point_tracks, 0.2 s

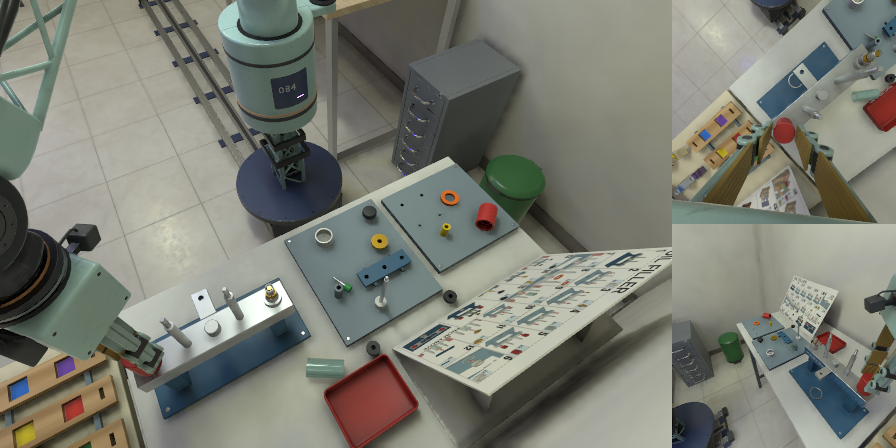R -297 186 563, 0 55 83, 95 26 -17, 47. Base. Camera 764, 0 -56 -83
0: (86.9, 322.8, 0.463)
1: (111.1, 343.4, 0.569)
2: (150.7, 358.2, 0.557)
base: (0.000, 0.000, 0.000)

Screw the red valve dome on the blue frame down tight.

0: (86.9, 322.7, 0.463)
1: (114.8, 344.8, 0.568)
2: (146.7, 356.7, 0.559)
